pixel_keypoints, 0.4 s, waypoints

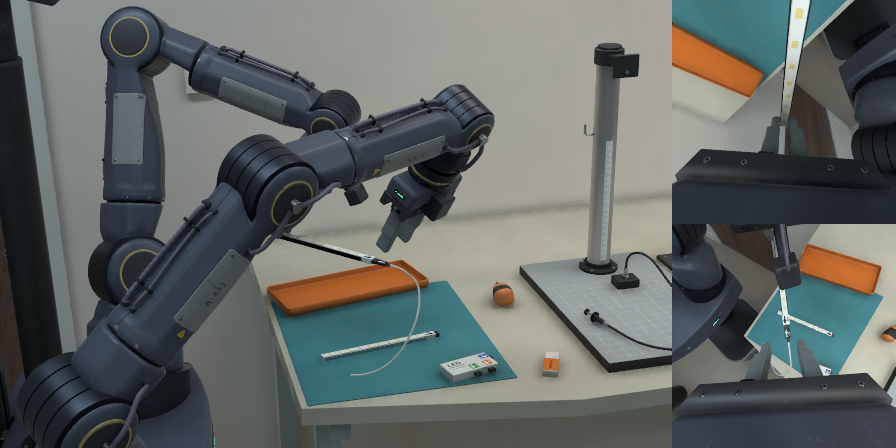R 85 19 1597, -35 70 62, 66 -29 69, 36. L -85 5 1750, -36 70 62, -63 30 -71, 11. Camera 830, -4 -93 -36

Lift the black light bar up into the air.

R589433502545532502569515502 L470417499440503502449498497
